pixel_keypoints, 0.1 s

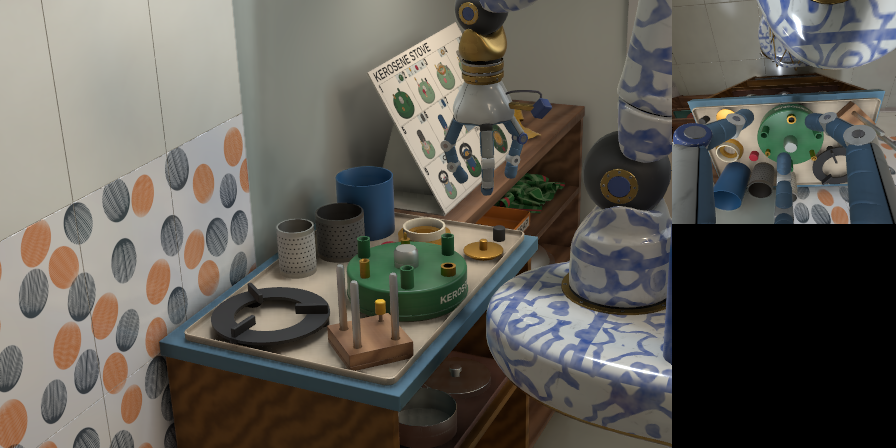R 220 -70 1658, 7 92 39, -88 24 -41, 62, tips 0 -46 147, 30 17 147, -31 18 147. Base. Camera 1610, -6 -92 -39

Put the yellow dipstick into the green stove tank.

R618344495640454492599466499t500513499i495497499m505497499 B500500500
